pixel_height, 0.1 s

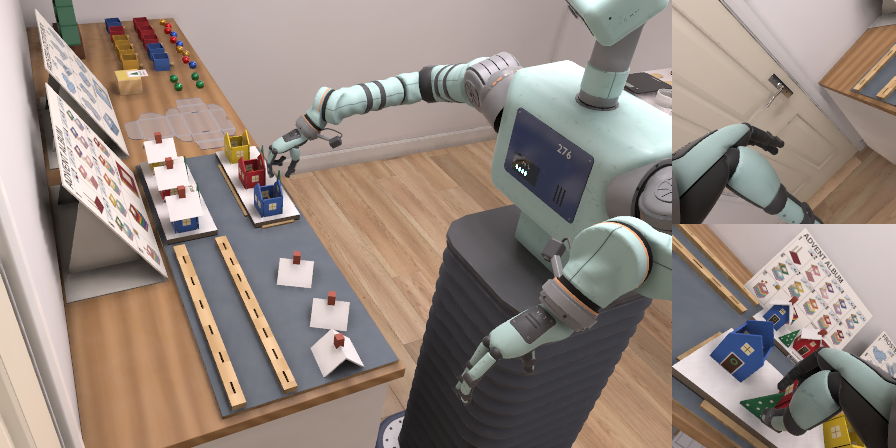R -74 773 1208, -12 99 -3, -94 -13 -31, 15, tips 13 20 105, 13 59 105, 5 36 62. L 239 564 459, 0 100 0, 91 0 42, 81, tips 13 10 103, 18 -89 104, 3 -90 105. Base. Camera 849, 5 60 80, 100 -8 0

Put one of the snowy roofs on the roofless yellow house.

R279164102500500500501t500500500i500500500m500500500 L496377285500500500500 B500500500
